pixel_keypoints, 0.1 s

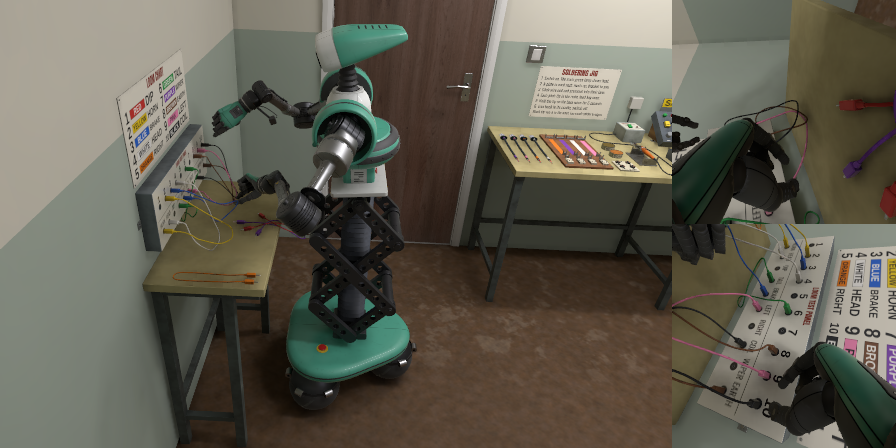R -429 -335 1853, -67 36 65, -43 52 -73, 10, tips 16 30 124, 15 64 126, 6 45 71, -9 39 64, -21 38 58. L -346 -88 1802, -82 50 28, 6 56 -82, 10, tips 15 -29 125, 15 -65 126, 6 -44 74, -10 -40 66, -21 -39 60. Base. Camera 1768, 4 -85 -52

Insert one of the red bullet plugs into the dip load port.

R401333504390360505386363510t499499500i500499499m500500502r500500502l500501501 L435442496409477488408468493t500501500i499499500m500501499r500500500l500500500 B500500500
